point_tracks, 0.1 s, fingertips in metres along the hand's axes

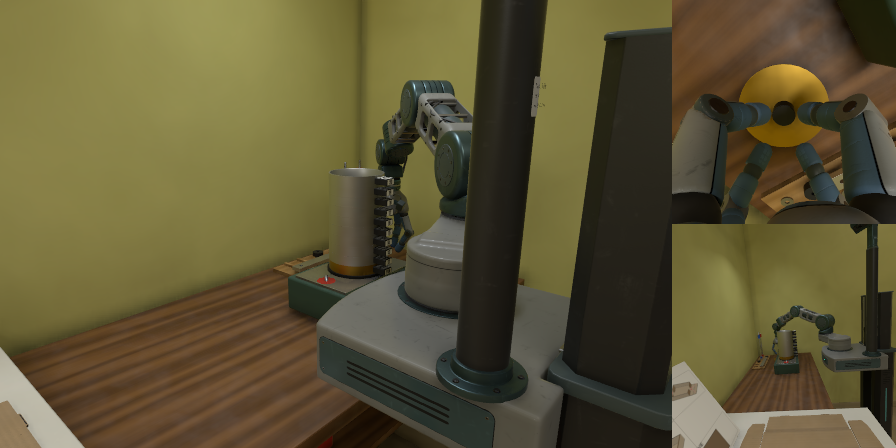R 148 58 1337, 0 97 26, -83 -14 54, 44, tips 0 -31 157, 32 0 158, 0 32 158, -32 0 158. Base. Camera 478, 0 -97 -26
0: (388.3, 202.1, 1.306)
1: (397.4, 245.5, 1.320)
2: (377.3, 241.7, 1.354)
3 thumb: (0.000, -0.031, 0.157)
4 index: (0.032, 0.000, 0.158)
5 middle: (0.000, 0.032, 0.158)
6 ring: (-0.032, 0.000, 0.158)
base: (0.000, 0.000, 0.000)

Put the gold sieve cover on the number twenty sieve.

0: (388.1, 202.5, 1.307)
1: (397.2, 245.8, 1.320)
2: (377.2, 242.0, 1.355)
